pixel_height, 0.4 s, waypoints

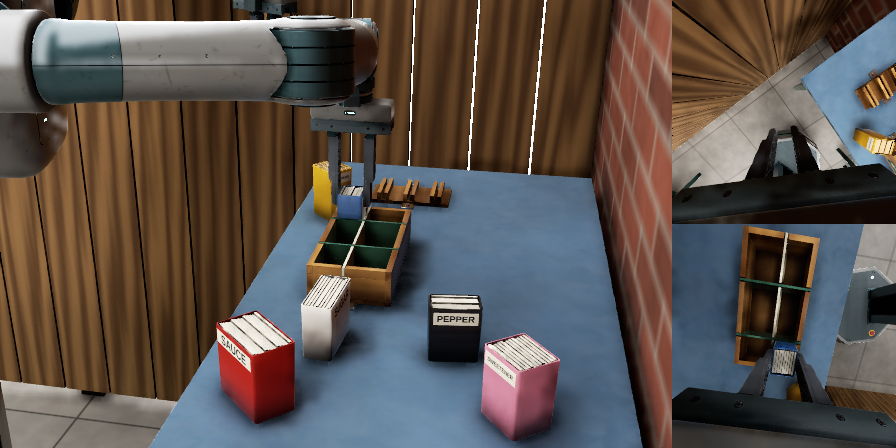R 26 539 1353, 0 100 0, -98 0 20, 41. L -140 419 1747, 0 100 0, 78 0 -63, 26. Base. Camera 627, 0 40 92, 100 0 0

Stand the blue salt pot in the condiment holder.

R351202077500500500494 L266068208 B500500500
